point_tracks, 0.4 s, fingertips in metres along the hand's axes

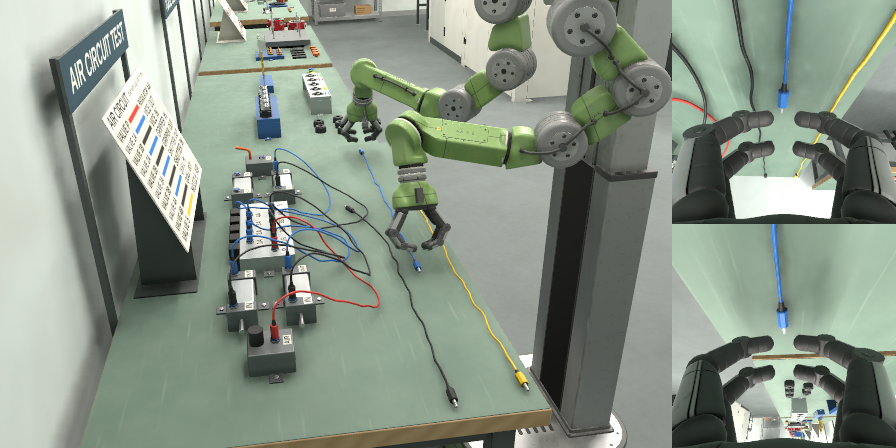R 77 -273 2066, -1 64 77, -99 8 -8, 19, tips 18 -17 130, 18 18 130, -18 18 131, -18 -18 131. L 178 59 1378, 10 99 3, 98 -11 14, 20, tips 19 17 130, 18 -18 131, -18 -18 130, -18 18 131. Base. Camera 709, -4 -90 -44
0: (361.0, 107.7, 1.974)
1: (365.4, 136.5, 2.068)
2: (353.3, 137.3, 2.065)
3 thumb: (0.018, -0.017, 0.130)
4 index: (0.018, 0.018, 0.130)
5 middle: (-0.018, 0.018, 0.131)
6 ring: (-0.018, -0.018, 0.131)
10: (413.1, 194.4, 1.375)
11: (427.9, 249.7, 1.381)
12: (409.8, 251.9, 1.375)
13 thumb: (0.019, 0.017, 0.130)
14 index: (0.018, -0.018, 0.131)
15 middle: (-0.018, -0.018, 0.130)
16 ring: (-0.018, 0.018, 0.131)
base: (0.000, 0.000, 0.000)

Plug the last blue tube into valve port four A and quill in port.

0: (363.0, 117.9, 1.958)
1: (365.4, 139.0, 2.068)
2: (353.3, 139.9, 2.064)
3 thumb: (0.018, -0.017, 0.131)
6 ring: (-0.018, -0.018, 0.130)
10: (410.4, 200.0, 1.407)
11: (427.7, 253.4, 1.382)
12: (409.4, 255.2, 1.377)
15 middle: (-0.018, -0.017, 0.130)
16 ring: (-0.018, 0.018, 0.130)
